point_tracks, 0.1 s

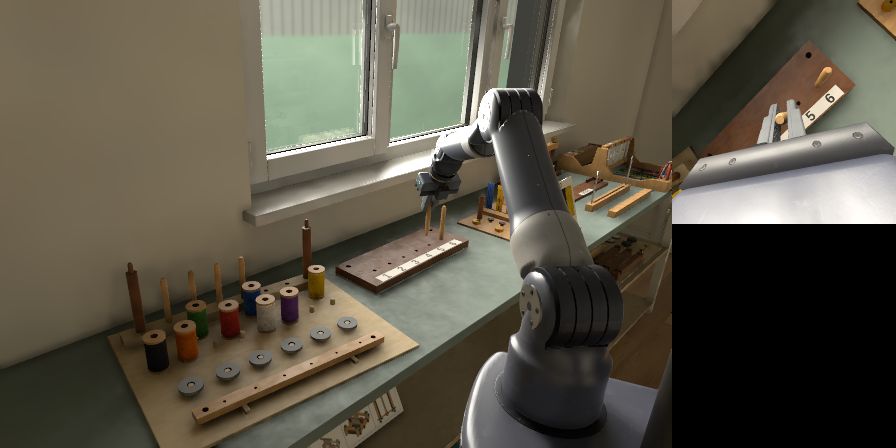R 262 -51 1412, -13 62 77, 97 -9 23, 12. Base. Camera 649, 1 -92 -38
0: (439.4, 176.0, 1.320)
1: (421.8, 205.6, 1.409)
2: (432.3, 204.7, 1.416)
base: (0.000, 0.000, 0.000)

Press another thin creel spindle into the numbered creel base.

0: (442.5, 180.9, 1.345)
1: (427.1, 209.1, 1.436)
2: (433.5, 208.6, 1.441)
